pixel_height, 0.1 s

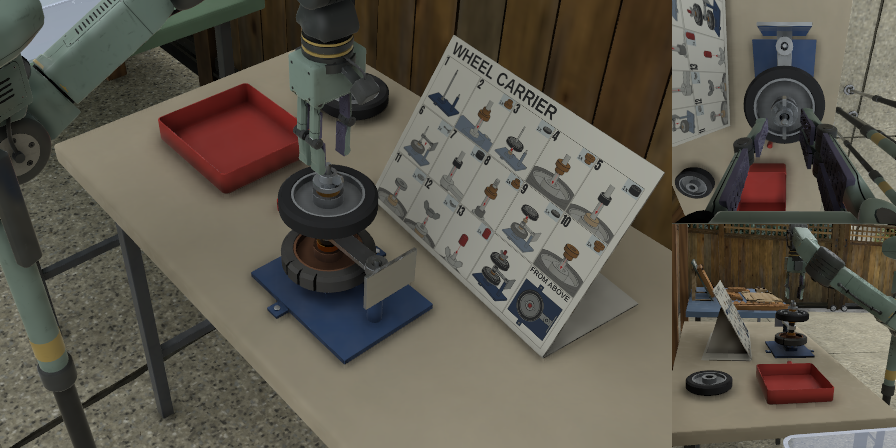R -10 665 913, 0 100 0, -78 0 -63, 39. Base. Camera 915, 0 66 75, 100 0 0

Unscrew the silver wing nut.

R327153242500500500500 B500500500
